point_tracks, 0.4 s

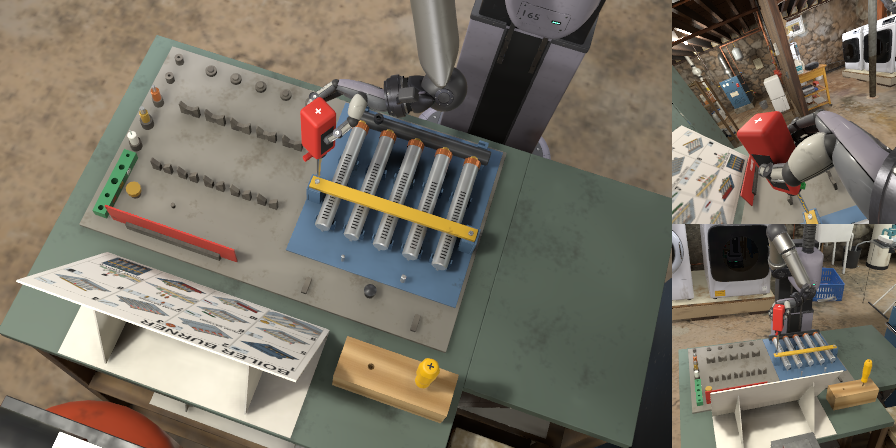R -28 -154 1240, -72 69 7, -65 -70 28, 36, tips 13 11 104, 17 59 105, 3 60 105, -10 60 102. Base. Camera 1344, 3 -39 -92
0: (372.5, 69.1, 1.232)
1: (328.6, 135.9, 1.232)
2: (305.3, 111.8, 1.248)
3: (0.013, 0.011, 0.104)
4: (0.017, 0.059, 0.105)
5: (0.003, 0.060, 0.105)
6: (-0.010, 0.060, 0.102)
base: (0.000, 0.000, 0.000)

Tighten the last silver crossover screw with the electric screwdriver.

0: (371.3, 72.9, 1.241)
1: (324.6, 136.0, 1.244)
2: (307.6, 118.3, 1.255)
3: (0.016, 0.042, 0.096)
4: (0.017, 0.044, 0.101)
5: (0.004, 0.048, 0.100)
6: (-0.010, 0.058, 0.101)
